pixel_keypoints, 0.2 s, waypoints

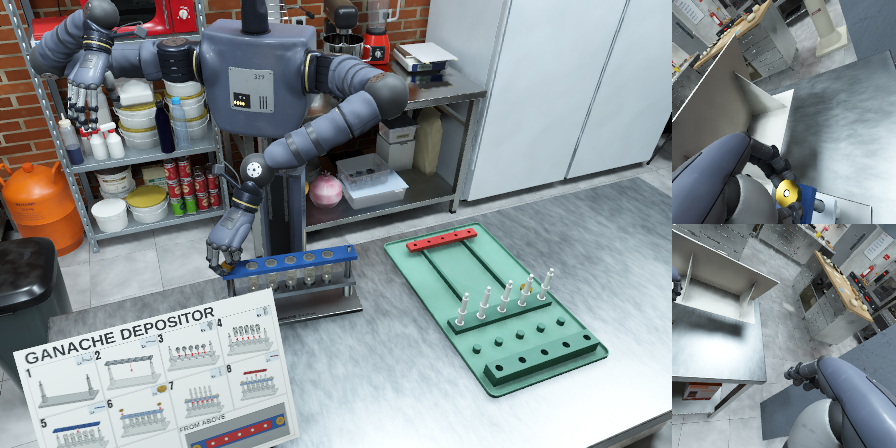R -540 -257 1165, -2 80 60, -18 59 -79, 96, tips 15 -12 123, 21 106 124, 4 106 125, -13 107 122, -28 104 102. L -241 88 1105, -3 80 61, 56 -49 67, 20, tips 17 -28 124, 24 -62 125, 6 -64 125, -10 -43 56, -22 -42 51. Base. Camera 914, 2 -80 -60

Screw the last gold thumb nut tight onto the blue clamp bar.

R256259500t500500500r500500500 L385493499395553494387562504t496477492i498512496m500511496r500500500l501500500 B500500500
